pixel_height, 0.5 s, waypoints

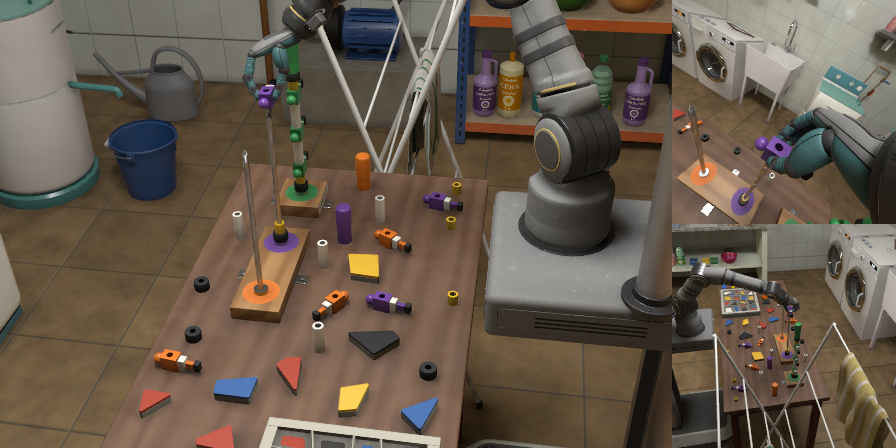R -150 728 1408, -6 93 -36, -99 0 16, 17, tips 13 25 104, 20 54 105, 5 54 105. Base. Camera 1069, -3 58 81, 100 4 0

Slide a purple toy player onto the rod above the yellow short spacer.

R270127274500500500485t501516495i498492497m500491496 B500500500
